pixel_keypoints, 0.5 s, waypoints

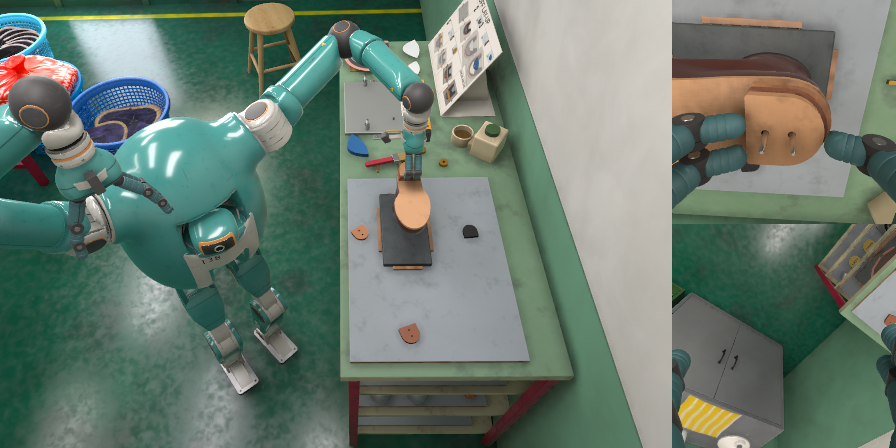R -350 4 811, 15 69 71, 77 -54 35, 126, tips 0 -75 146, 12 74 147, -12 74 147. L 200 -152 1335, 3 60 80, 1 -80 60, 48, tips 0 34 133, 12 -31 131, -12 -31 131. Base. Camera 1225, -2 -58 -81

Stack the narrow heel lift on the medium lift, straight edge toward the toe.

R251419500 L581371430578411433573436437t500498497i500500499m500500499 B500500500
